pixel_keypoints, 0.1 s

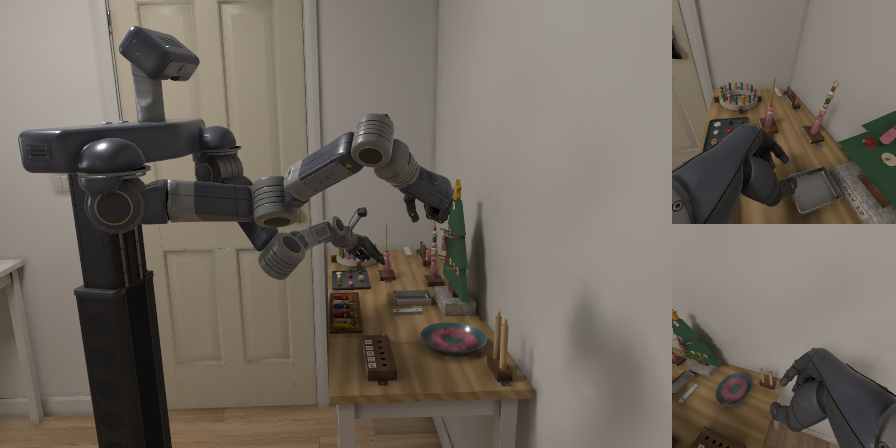R 178 -16 1007, 2 66 75, 100 -4 1, 14, tips 15 26 124, 15 67 126, 7 43 75, -10 41 66, -22 39 59. L 149 117 1679, 74 66 14, -2 23 -97, 12, tips 15 -28 124, 16 -66 126, 6 -43 74, -10 -40 66, -21 -39 59. Base. Camera 664, -2 -97 -24

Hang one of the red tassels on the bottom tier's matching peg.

R596419500579487500599486500t500500500i499500500m500500500r500500500l500500500 L514514501535558507535555502t500500500i500500500m500500499r500500500l500500500 B500500500
